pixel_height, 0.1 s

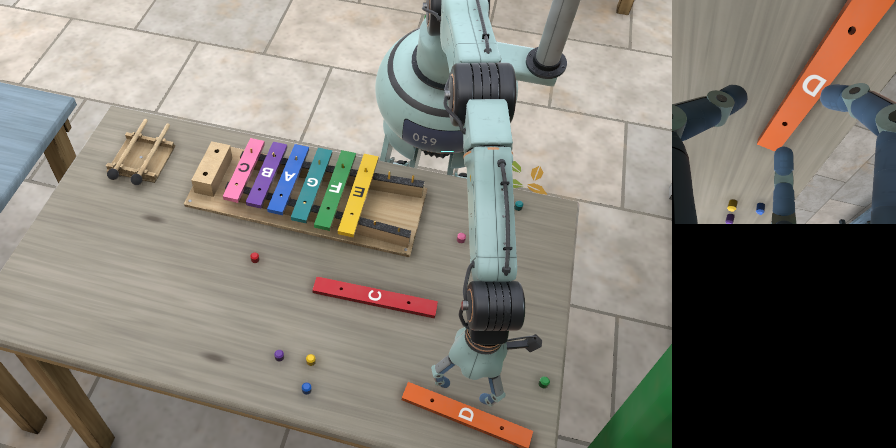R 234 1160 531, 0 100 0, -40 0 -92, 64, tips 0 -40 146, 35 20 147, -35 20 147. Base. Camera 1235, 0 80 60, 100 0 0

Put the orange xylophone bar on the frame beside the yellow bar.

R467393055494500500501t500500500i500500499m500500500 B500500500
